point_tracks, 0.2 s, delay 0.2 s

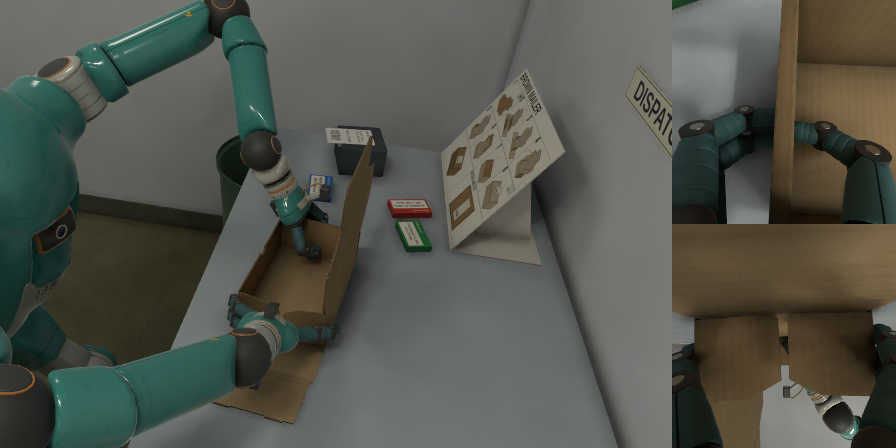R -86 154 983, 13 -6 99, -97 -22 12, 126, tips 0 -87 138, 12 86 139, -12 88 137. L -30 52 1169, 45 78 44, -23 58 -78, 6, tips 0 13 127, 12 -11 131, -12 -10 131. Base. Camera 1537, 12 -81 -58
0: (265.1, 334.2, 0.865)
1: (325.9, 326.9, 0.975)
2: (241.2, 305.7, 0.992)
3: (0.000, -0.087, 0.138)
4: (0.012, 0.086, 0.139)
5: (-0.012, 0.088, 0.137)
10: (290.6, 200.8, 1.117)
11: (318.2, 253.5, 1.159)
12: (321.6, 245.4, 1.180)
13: (0.000, 0.013, 0.127)
14: (0.012, -0.011, 0.131)
15: (-0.012, -0.010, 0.131)
base: (0.000, 0.000, 0.000)

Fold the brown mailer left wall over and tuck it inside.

0: (266.5, 333.0, 0.867)
1: (327.2, 325.7, 0.977)
2: (242.6, 305.1, 0.994)
3: (0.000, -0.085, 0.139)
4: (0.012, 0.085, 0.140)
10: (286.9, 209.3, 1.129)
11: (316.0, 261.7, 1.167)
12: (320.5, 249.7, 1.196)
13: (0.000, 0.019, 0.128)
14: (0.012, -0.018, 0.130)
15: (-0.012, -0.018, 0.130)
